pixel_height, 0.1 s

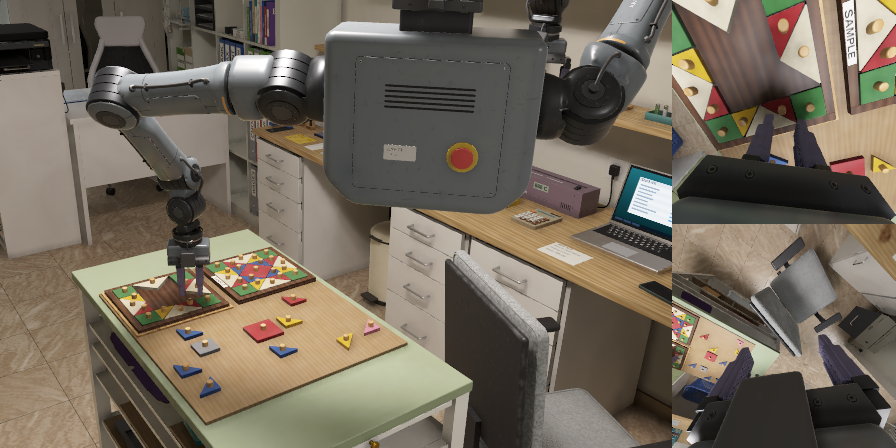R 459 335 1579, 0 100 0, 99 0 -17, 94. L -326 796 1483, 0 100 0, 99 0 13, 30. Base. Camera 866, 1 39 92, 100 -2 0

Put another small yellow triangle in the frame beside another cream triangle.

R536093531 L212291069500501500500 B500500500
